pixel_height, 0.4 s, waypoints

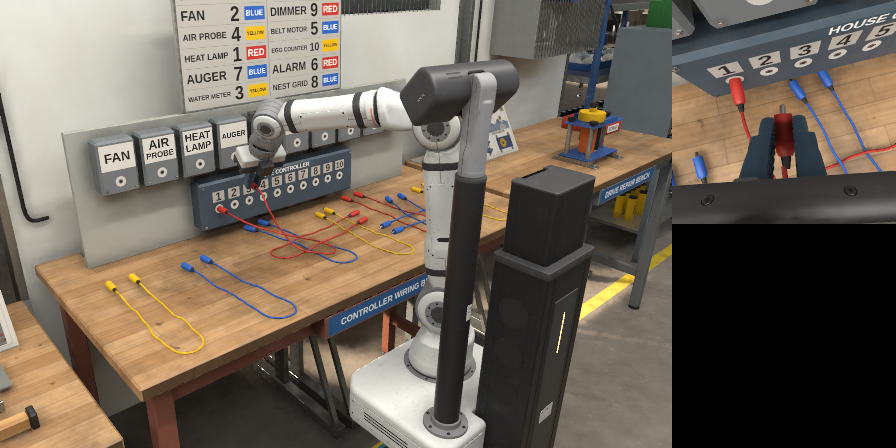R -204 491 1376, -29 83 48, 85 0 52, 14. Base. Camera 661, 0 40 92, 100 -1 0

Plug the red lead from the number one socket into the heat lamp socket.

R218169213500483501486 B500500500
